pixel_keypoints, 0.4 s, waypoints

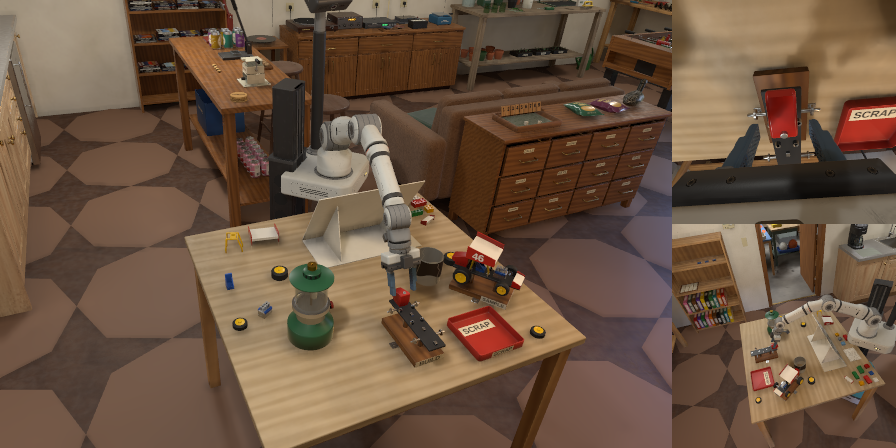R 203 196 1585, 10 97 23, 91 -19 38, 60. Base. Camera 1148, 5 -84 -54

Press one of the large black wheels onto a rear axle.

R568512527564574519590559515
